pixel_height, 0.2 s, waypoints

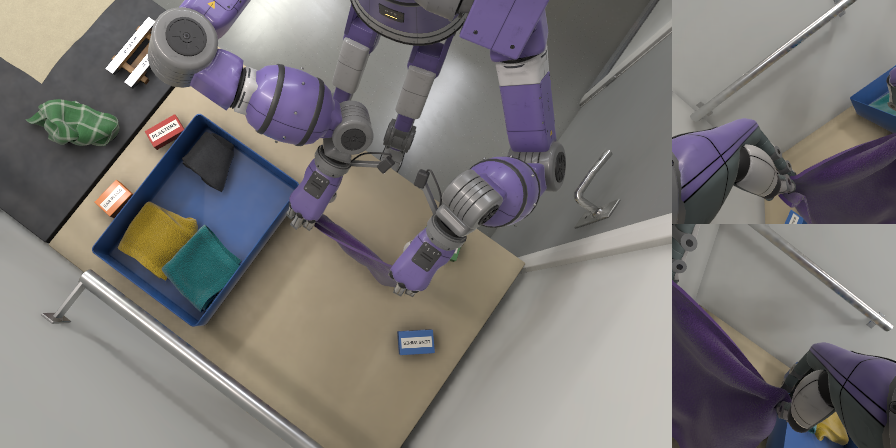R -43 1094 179, -10 98 -14, -58 -17 -80, 1, tips 13 44 121, 19 59 125, 3 60 125, -12 54 122. L 114 1034 64, -10 98 -14, 58 18 80, 0, tips 16 -42 125, 22 -52 126, 3 -51 125, -12 -43 120. Base. Camera 1302, 0 99 15, 100 0 0

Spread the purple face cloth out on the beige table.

R313215208500500500499t505521490i500484493m501490495r500500500 L399273268t504467483i496522490m502508496r500500500 B500500500
